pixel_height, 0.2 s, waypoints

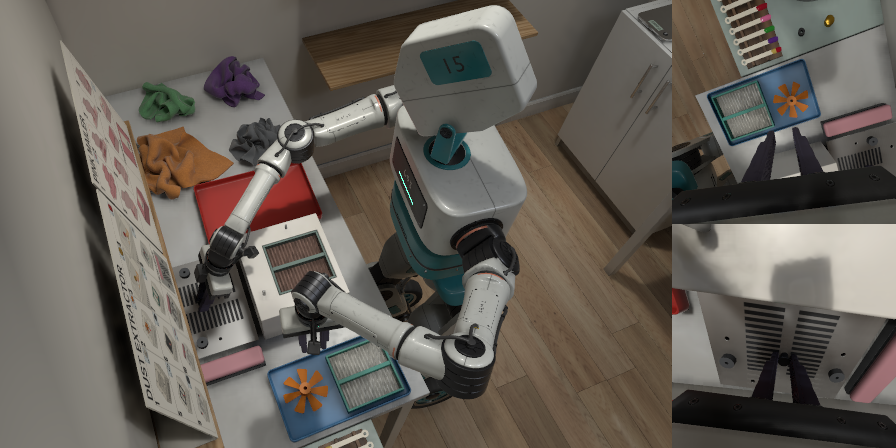R -301 1351 643, -34 93 -13, 34 0 -94, 21. L -13 1213 478, 1 100 0, -98 1 -20, 32. Base. Camera 1386, 3 84 55, 100 -3 0

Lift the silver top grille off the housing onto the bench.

R202303023500500500479 L313343173 B500500500
